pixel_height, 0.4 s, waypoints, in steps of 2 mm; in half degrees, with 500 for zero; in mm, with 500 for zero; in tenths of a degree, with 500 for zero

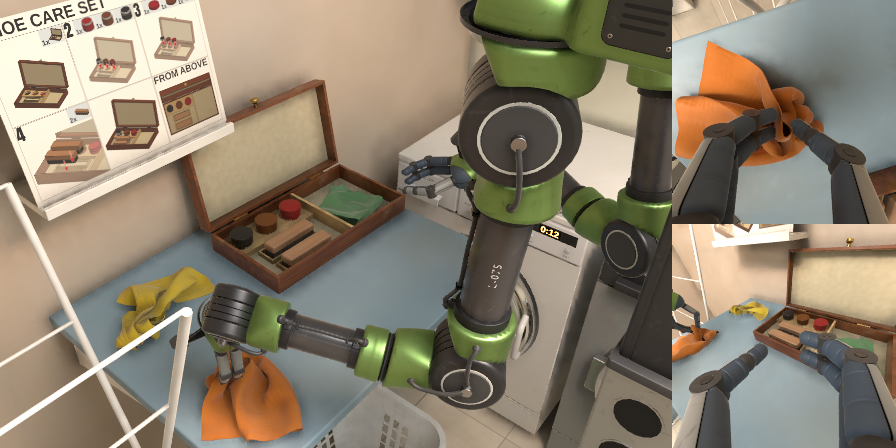R 150 715 1133, -95 31 10, 11 0 99, 35, tips 0 -27 146, 12 25 147, -12 25 146. L -202 872 780, -7 99 12, -45 -14 88, 13, tips 0 16 146, 12 -15 147, -12 -15 147. Base. Camera 1815, 0 59 81, 100 1 0

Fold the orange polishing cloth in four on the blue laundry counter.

R410181550t500501500i500500499m500500500 L223364472500500500487t500492500i500508500m500509500 B500500500
